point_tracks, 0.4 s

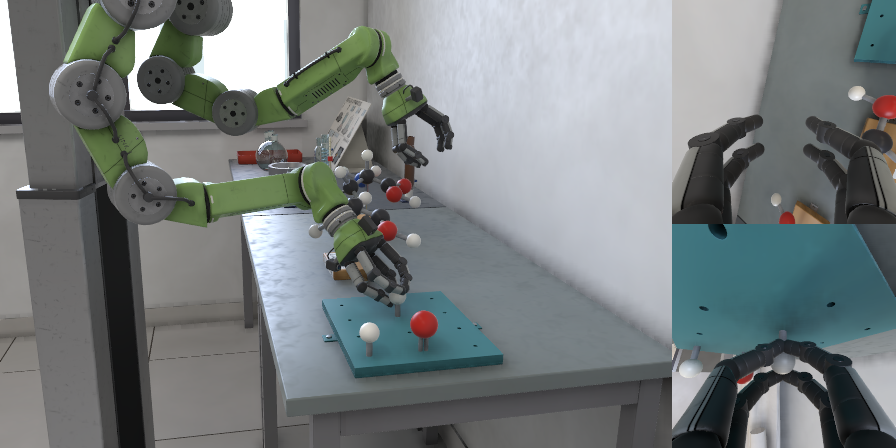R 103 119 1125, 58 75 -31, 65 -20 73, 0, tips 20 -5 144, 18 5 144, -18 4 144, -18 -7 145. L 200 -149 1373, 53 84 14, -80 55 -24, 47, tips 18 31 146, 18 -31 146, -18 -31 146, -18 31 146. Base. Camera 444, 0 -97 -26
0: (353.9, 239.2, 1.163)
1: (391.9, 293.8, 1.118)
2: (398.7, 290.6, 1.132)
3: (0.020, -0.005, 0.144)
4: (0.018, 0.005, 0.144)
5: (-0.018, 0.004, 0.144)
6: (-0.018, -0.007, 0.145)
10: (400.8, 102.4, 1.357)
11: (418.2, 160.1, 1.365)
12: (442.6, 143.4, 1.381)
13: (0.018, 0.031, 0.146)
14: (0.018, -0.031, 0.146)
15: (-0.018, -0.031, 0.146)
16: (-0.018, 0.031, 0.146)
base: (0.000, 0.000, 0.000)

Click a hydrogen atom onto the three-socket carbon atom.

0: (353.8, 236.3, 1.161)
1: (391.9, 290.8, 1.116)
2: (398.7, 287.7, 1.131)
3: (0.019, 0.015, 0.132)
4: (0.018, -0.025, 0.124)
5: (-0.018, -0.025, 0.124)
6: (-0.018, 0.026, 0.124)
10: (400.6, 102.3, 1.357)
11: (418.0, 160.0, 1.365)
12: (442.5, 143.3, 1.381)
13: (0.018, 0.032, 0.146)
15: (-0.018, -0.032, 0.146)
